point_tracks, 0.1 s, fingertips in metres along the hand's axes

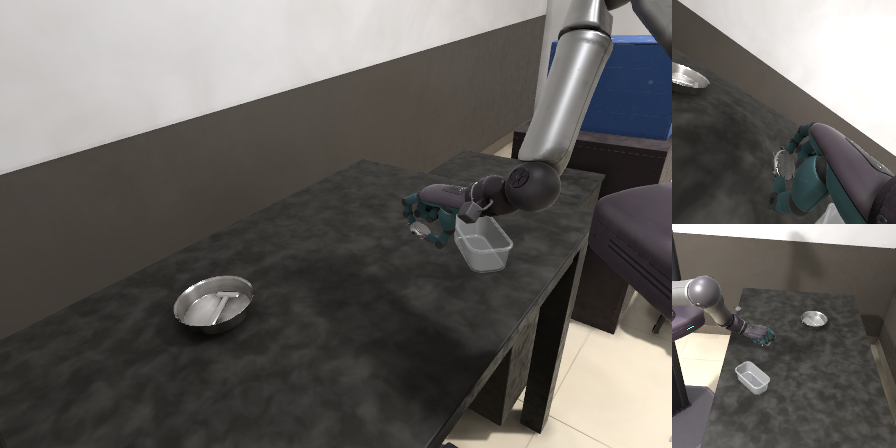R 161 17 822, -26 69 68, -63 -65 43, 22, tips 17 21 106, 17 72 108, 7 45 63, -10 43 56, -22 41 51. Camera 537, -9 -87 -48
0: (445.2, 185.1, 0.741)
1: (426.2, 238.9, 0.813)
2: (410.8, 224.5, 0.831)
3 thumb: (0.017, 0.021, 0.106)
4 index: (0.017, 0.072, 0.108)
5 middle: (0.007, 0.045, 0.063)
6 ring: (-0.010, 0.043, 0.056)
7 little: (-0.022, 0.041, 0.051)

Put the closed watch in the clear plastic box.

0: (468.6, 174.4, 0.757)
1: (446.1, 224.7, 0.836)
2: (438.3, 214.9, 0.850)
3 thumb: (0.017, 0.030, 0.104)
4 index: (0.019, 0.062, 0.105)
6 ring: (-0.011, 0.043, 0.056)
7 little: (-0.021, 0.040, 0.052)
